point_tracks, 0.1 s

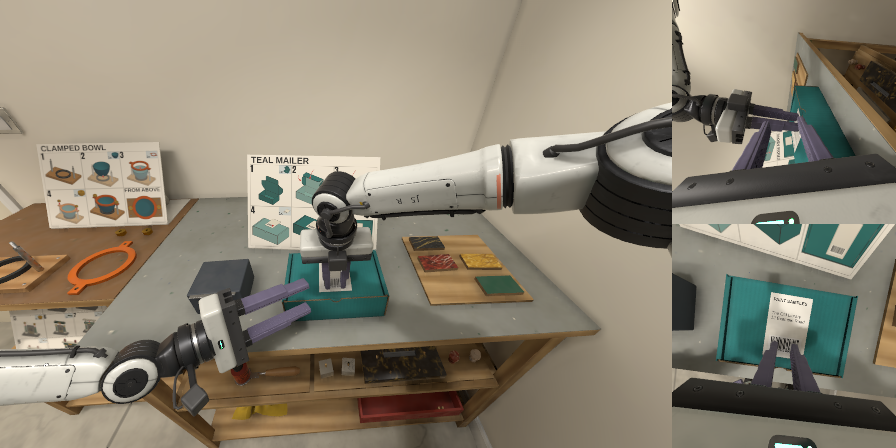R -2 135 535, -1 67 74, 100 -4 6, 24. L -67 146 455, 83 -23 50, 2 92 40, 50. Base. Head 8 36. Camera 514, 0 -81 -59
0: (335.0, 250.9, 0.446)
1: (324.8, 281.7, 0.533)
2: (343.7, 280.6, 0.536)
10: (237.8, 324.3, 0.395)
11: (302.5, 310.4, 0.469)
12: (299.9, 282.4, 0.441)
base: (0.000, 0.000, 0.000)
head: (0.135, 0.625)

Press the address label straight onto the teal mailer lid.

0: (335.1, 252.4, 0.448)
1: (324.9, 282.8, 0.536)
2: (343.7, 281.7, 0.538)
10: (237.7, 324.4, 0.395)
11: (302.5, 310.5, 0.469)
12: (299.9, 282.5, 0.441)
